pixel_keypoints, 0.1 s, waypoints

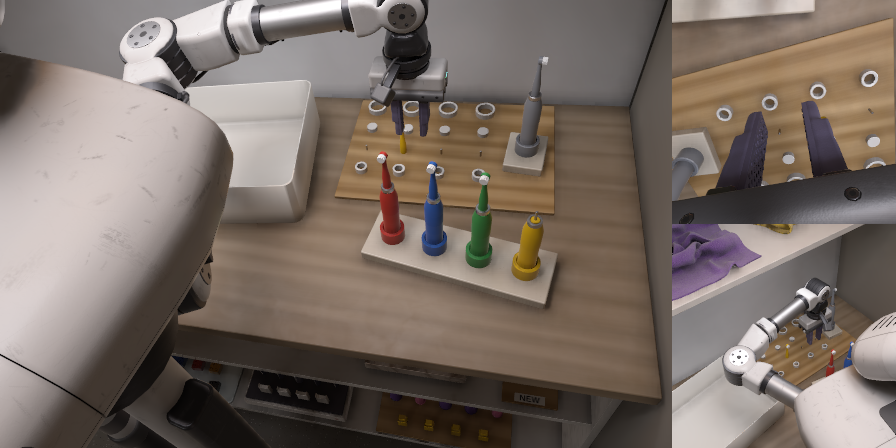R 125 -160 901, 16 61 78, -95 -11 28, 29. Base. Camera 800, -16 -60 -78

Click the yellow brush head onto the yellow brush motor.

R562258594580343585554341583 B500500500
